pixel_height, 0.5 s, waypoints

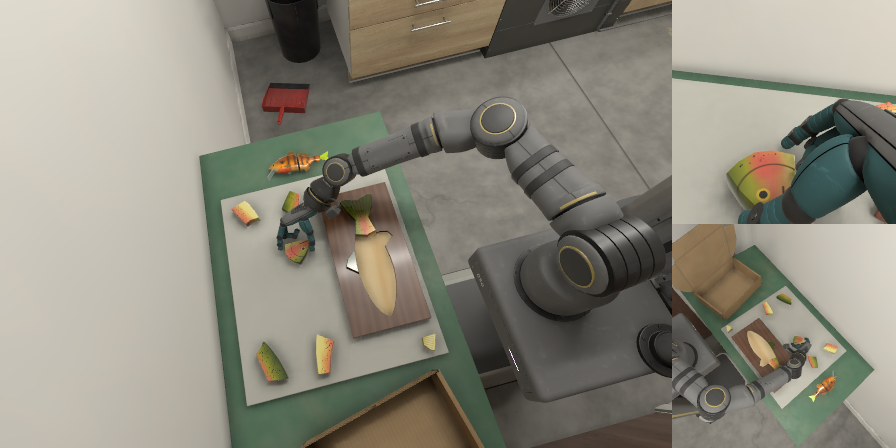R -151 802 286, -4 78 -62, -100 -1 5, 42, tips 13 2 105, 13 77 106, 6 36 62. Base. Camera 838, -6 92 39, 100 7 0

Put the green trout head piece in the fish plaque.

R296246029500500500501t500502499i500498499m500500501 B500500500
